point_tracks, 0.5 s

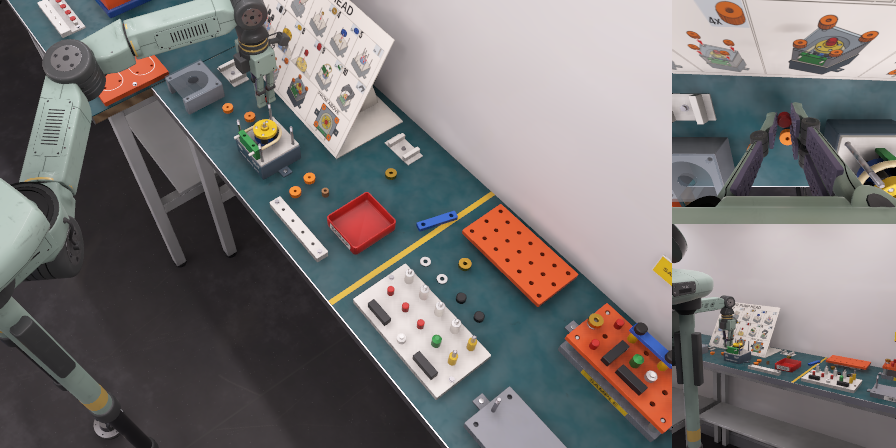R -171 -302 1522, 3 56 83, 59 66 -46, 16. Base. Camera 1144, -3 -56 -83
0: (254.8, 53.9, 1.422)
1: (257.3, 89.2, 1.530)
2: (265.7, 98.0, 1.514)
base: (0.000, 0.000, 0.000)

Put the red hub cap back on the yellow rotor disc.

0: (249.8, 27.1, 1.321)
1: (253.0, 67.3, 1.429)
2: (261.4, 75.9, 1.413)
